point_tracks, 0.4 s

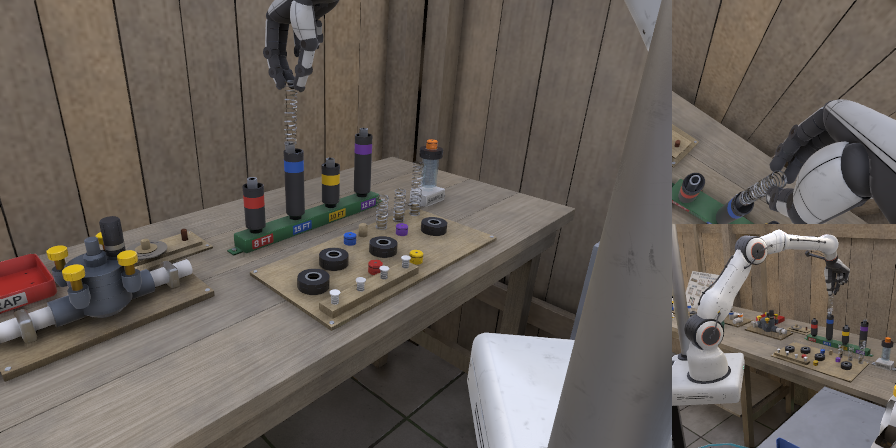R -82 -273 906, -4 91 40, -70 -32 64, 16, tips 21 48 176, 33 87 178, 9 83 177, -15 61 79, -31 59 73. Base. Camera 1218, 1 -91 -41
0: (292.3, 8.8, 0.857)
1: (297.9, 79.5, 0.894)
2: (285.8, 77.2, 0.917)
3: (0.021, 0.048, 0.176)
4: (0.033, 0.087, 0.178)
5: (0.009, 0.083, 0.177)
6: (-0.015, 0.061, 0.079)
7: (-0.031, 0.059, 0.073)
base: (0.000, 0.000, 0.000)

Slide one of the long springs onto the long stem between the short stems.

0: (292.0, 9.2, 0.858)
1: (295.2, 79.5, 0.899)
2: (288.1, 78.1, 0.913)
3: (0.022, 0.057, 0.174)
4: (0.032, 0.081, 0.176)
5: (0.008, 0.079, 0.176)
7: (-0.030, 0.059, 0.073)
